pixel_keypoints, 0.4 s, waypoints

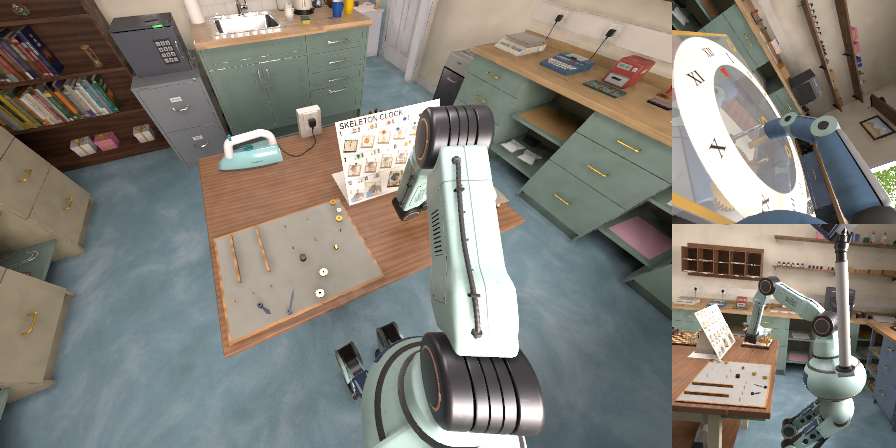R 463 -133 755, 94 -30 13, 25 36 -90, 69, tips 0 -57 146, -10 -7 130, -51 26 146. Base. Head -24 55. Camera 679, 0 -57 -82

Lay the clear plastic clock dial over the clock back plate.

R603457506625438500644445512t500503501i500506495m505501500 B500500500 E501500
